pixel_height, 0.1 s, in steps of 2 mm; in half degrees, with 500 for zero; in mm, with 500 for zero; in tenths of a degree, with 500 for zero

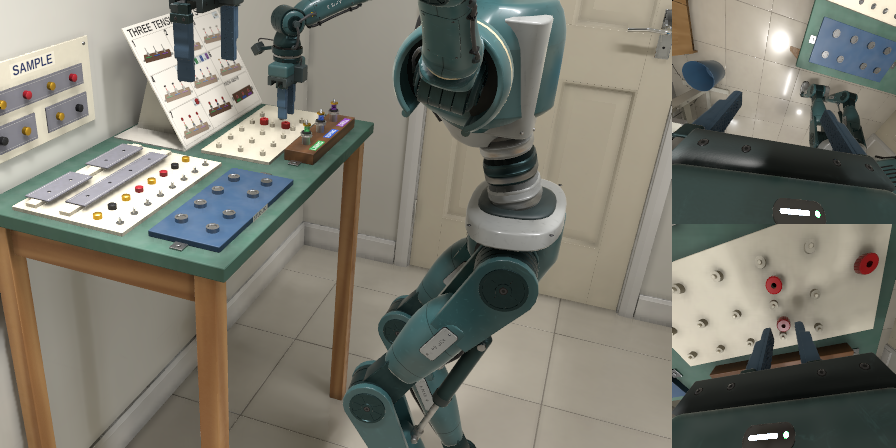R -88 557 1661, 0 100 0, 35 0 94, 31. L -155 261 969, 0 100 0, 32 0 95, 110. Base. Camera 1466, 2 45 89, 100 -5 0

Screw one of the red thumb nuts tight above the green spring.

R285112453 B500500500
